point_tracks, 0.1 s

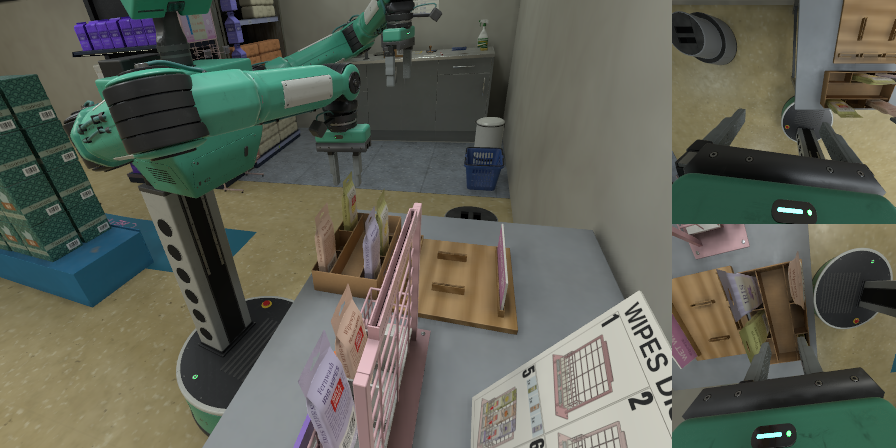R 25 -101 810, 11 86 50, -94 -8 34, 40. L 173 -401 977, 9 86 51, -49 48 -72, 110. Base. Camera 562, -9 -86 -51
0: (340.9, 126.1, 0.750)
1: (358.8, 179.2, 0.800)
2: (333.9, 178.2, 0.820)
10: (398.3, 26.8, 0.915)
11: (389.1, 81.2, 0.929)
12: (406.4, 72.4, 1.024)
base: (0.000, 0.000, 0.000)

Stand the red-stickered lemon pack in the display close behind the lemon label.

0: (340.7, 120.1, 0.798)
1: (357.1, 170.6, 0.849)
2: (333.6, 169.6, 0.869)
